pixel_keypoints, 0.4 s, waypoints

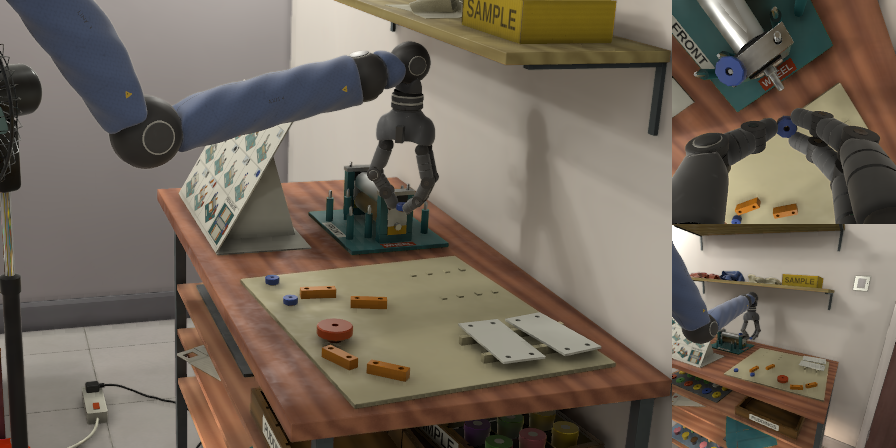R 126 -46 2087, -4 95 31, 95 13 -29, 13, tips 0 -18 177, 15 17 178, -15 17 178. Base. Camera 1464, 4 -95 -30

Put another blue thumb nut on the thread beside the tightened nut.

R571345521563434520573435522t500510497i500492497m500494498 B500500500
